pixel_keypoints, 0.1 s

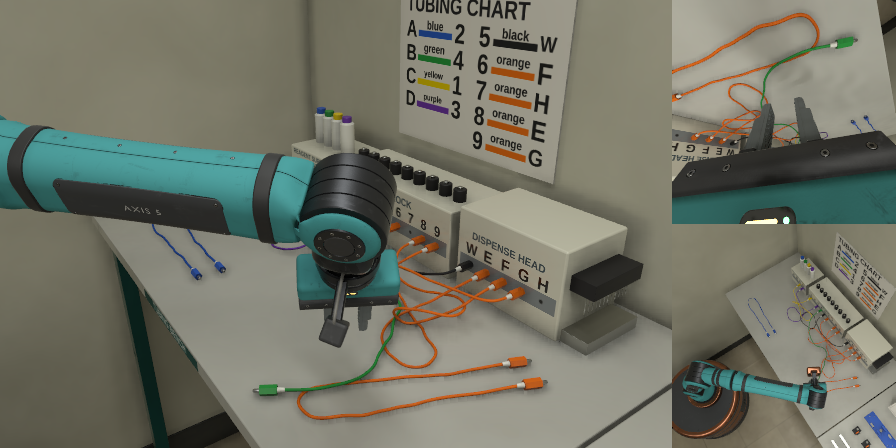R 14 120 740, 1 60 80, -100 5 -3, 27. Camera 1384, -3 -91 -42

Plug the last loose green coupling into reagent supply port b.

R512571488529648489491651489
